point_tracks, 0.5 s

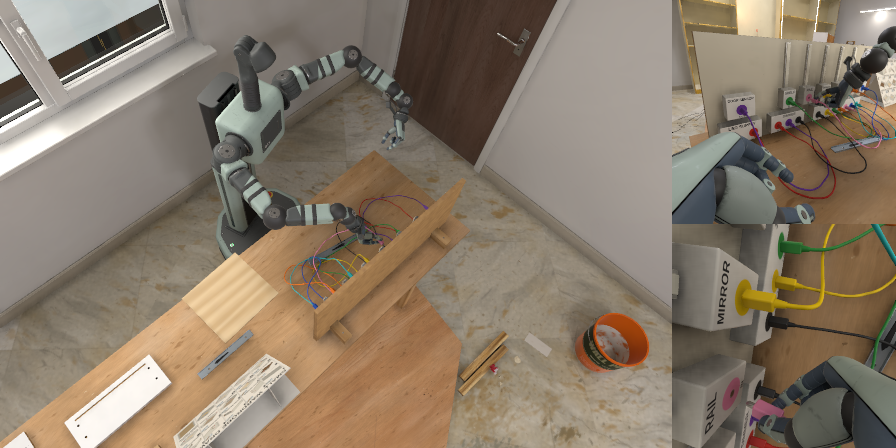R 171 64 1969, 93 17 31, -35 55 76, 1, tips 14 31 105, 13 52 106, 6 38 53, -8 36 47. L 217 -341 2127, -70 64 32, -52 -76 39, 15, tips 13 -20 104, 13 -59 105, 6 -37 62, -8 -34 55. Base. Camera 1892, 5 -48 -88
0: (350.0, 234.2, 1.932)
1: (379.0, 237.7, 1.961)
2: (376.7, 240.5, 1.977)
3: (0.014, 0.031, 0.105)
4: (0.013, 0.052, 0.106)
5: (0.006, 0.038, 0.053)
6: (-0.008, 0.036, 0.047)
10: (406.1, 124.2, 2.089)
11: (383.1, 141.0, 2.134)
12: (387.6, 146.6, 2.120)
13: (0.013, -0.020, 0.104)
14: (0.013, -0.059, 0.105)
15: (0.006, -0.037, 0.062)
16: (-0.008, -0.034, 0.055)
base: (0.000, 0.000, 0.000)

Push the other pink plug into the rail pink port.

0: (350.4, 237.6, 1.929)
1: (379.5, 240.4, 1.957)
2: (377.5, 243.1, 1.972)
3: (0.015, 0.039, 0.102)
4: (0.014, 0.043, 0.103)
6: (-0.008, 0.036, 0.048)
10: (406.1, 124.2, 2.089)
11: (383.1, 141.0, 2.134)
12: (387.6, 146.6, 2.121)
base: (0.000, 0.000, 0.001)
